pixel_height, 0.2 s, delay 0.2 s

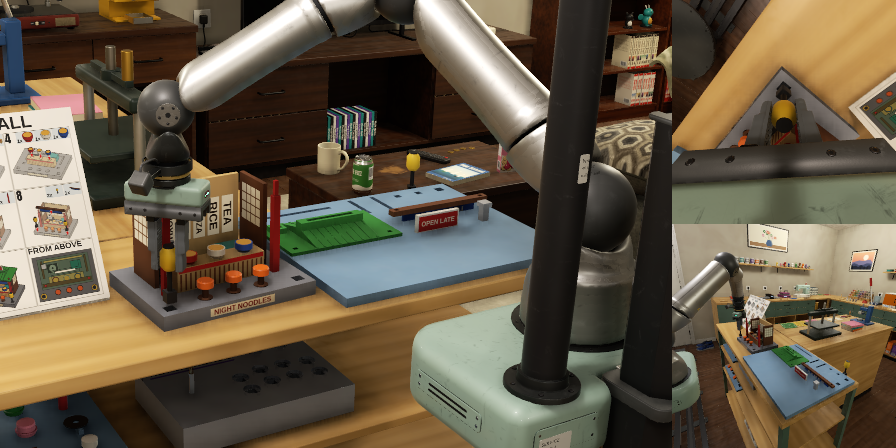R -217 603 1436, 0 100 0, -98 0 18, 25. Base. Camera 701, 1 35 94, 100 -4 0

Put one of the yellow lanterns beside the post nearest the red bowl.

R168267087500500500475
